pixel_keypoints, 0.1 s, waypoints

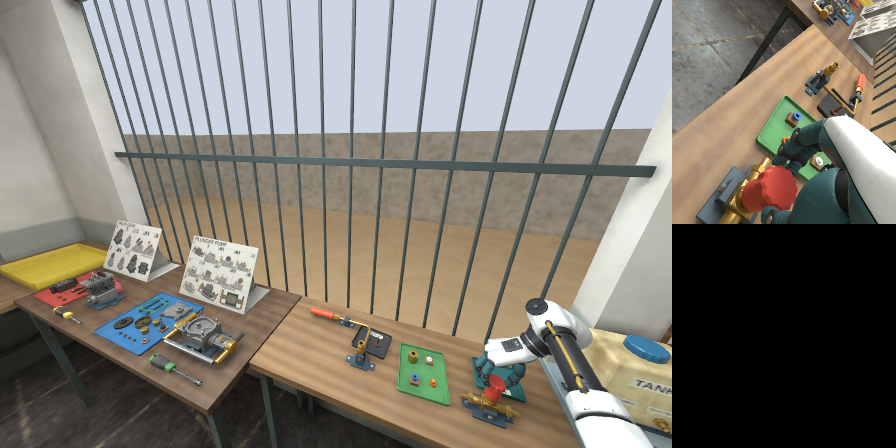R 435 427 607, 1 94 35, -97 -8 23, 34, tips 15 21 124, 25 71 125, 6 71 125, -10 40 61, -21 39 55. Base. Camera 735, 0 -94 -35

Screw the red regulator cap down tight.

R670684498667739492649726507t503522494i498488497m500489497r500500498l501500499 B500500500
